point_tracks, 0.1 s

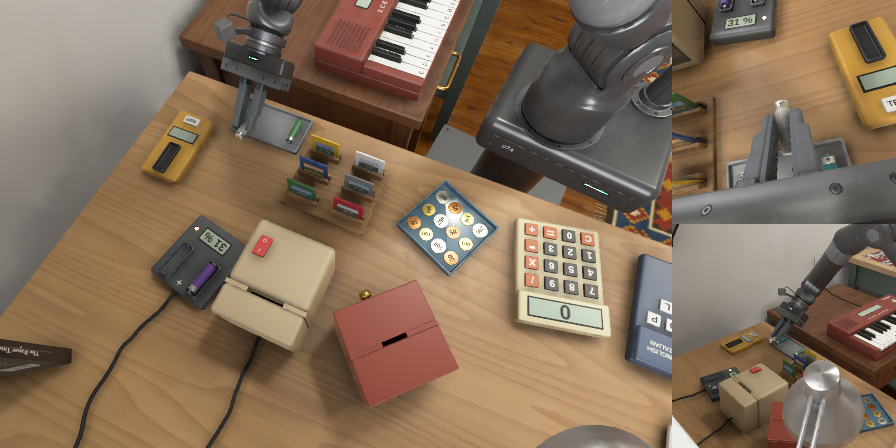R -163 -183 687, -32 89 32, -91 -38 15, 14. Camera 633, 1 -39 -92
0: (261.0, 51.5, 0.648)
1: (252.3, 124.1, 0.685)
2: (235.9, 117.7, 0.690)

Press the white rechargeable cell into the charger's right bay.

0: (246.1, 75.7, 0.619)
1: (231.7, 148.0, 0.656)
2: (221.9, 143.5, 0.660)
